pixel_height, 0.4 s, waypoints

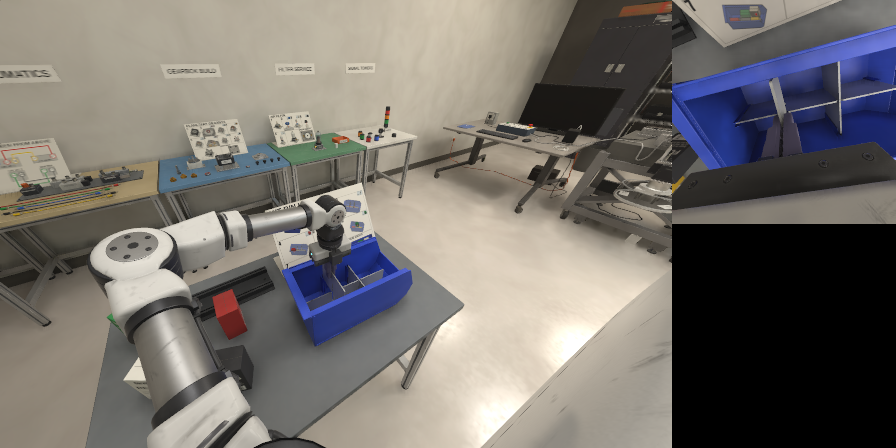R -17 522 463, 0 100 -1, 89 1 46, 2. Base. Head -28 36. Camera 685, 0 59 81, 100 0 0

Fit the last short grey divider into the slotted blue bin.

R330275150500500500498
